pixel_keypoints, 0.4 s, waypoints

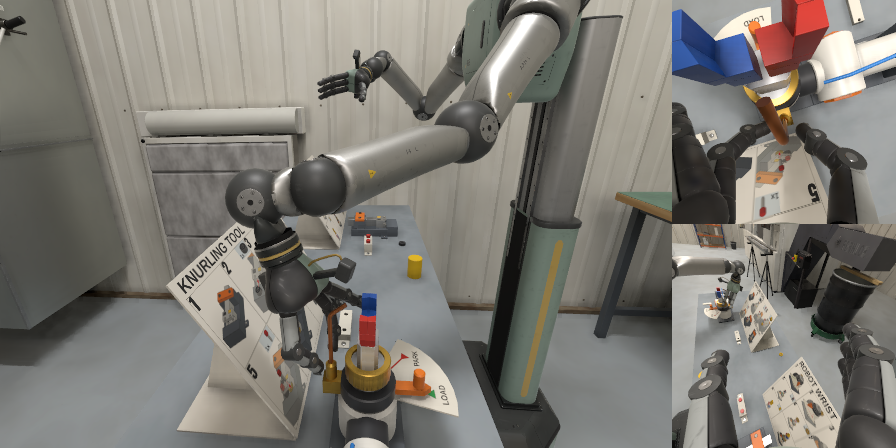R 18 -420 1035, -50 63 -59, -87 -34 37, 126, tips 0 -75 145, 23 74 147, 0 74 147, -23 74 147. L -17 181 454, 36 91 20, -46 36 -81, 26, tips 0 23 145, 23 -102 129, 0 -21 146, -23 -103 129. Base. Camera 475, -3 -94 -35

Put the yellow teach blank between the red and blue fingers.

R521285500 L443537477467670469484637483t500500500i500501500m500499500r500500500 B500500500
